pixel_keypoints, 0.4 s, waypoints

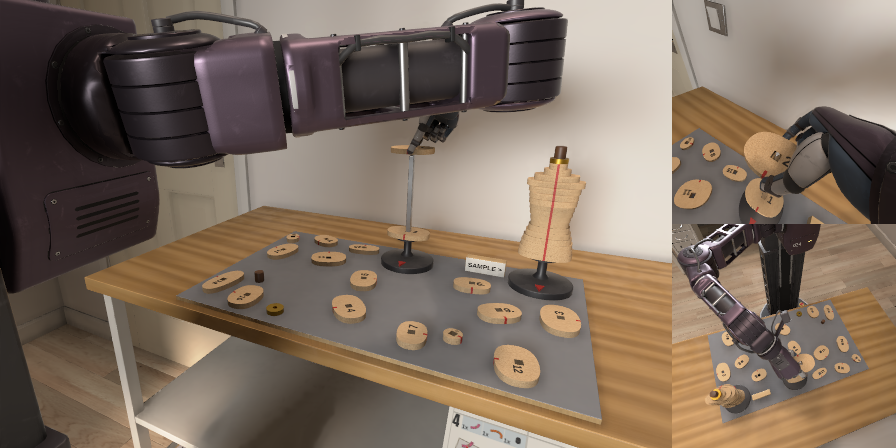R 154 -152 804, -44 80 42, 33 -29 90, 37, tips 13 5 105, 12 71 105, 5 38 53, -8 36 47, -18 35 42. Base. Camera 360, -1 -95 -31

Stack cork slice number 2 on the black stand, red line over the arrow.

R609335518574419526578414509t502515500i501487499m500500500r500500500l500500500 B500500500
